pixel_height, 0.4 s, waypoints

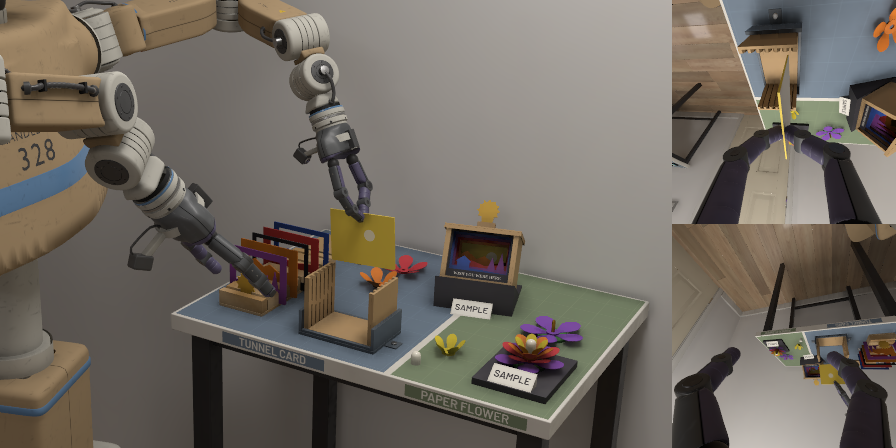R -110 541 1306, 54 77 34, -62 9 78, 102, tips 0 -60 146, 0 59 147. L 55 602 1736, 35 87 -35, 53 12 84, 0, tips 0 7 145, 0 -6 146. Base. Camera 807, 1 34 94, 100 -3 0

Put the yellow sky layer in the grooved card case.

R237275266500500500501t500500500i500500500 L359217195498500499500t500491496i500515493 B500500500
